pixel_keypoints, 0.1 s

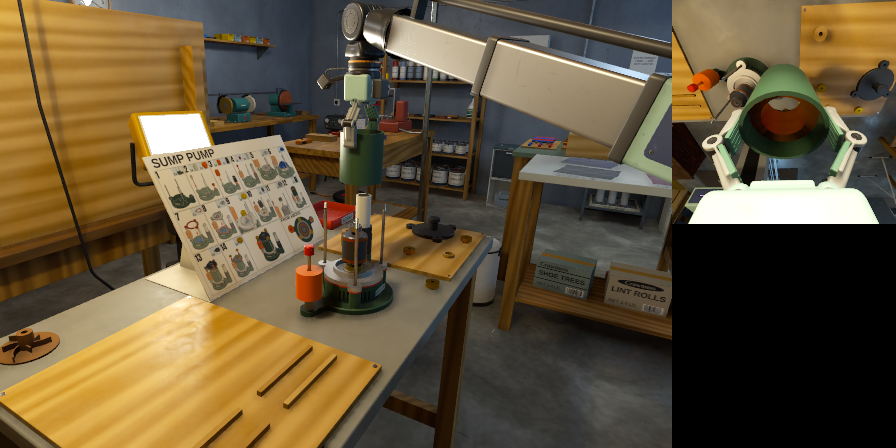R 53 -167 902, -2 95 32, 51 -27 82, 88. Base. Camera 406, 2 -95 -32

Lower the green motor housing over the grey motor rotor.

R525279420511381426534373420 B500500500
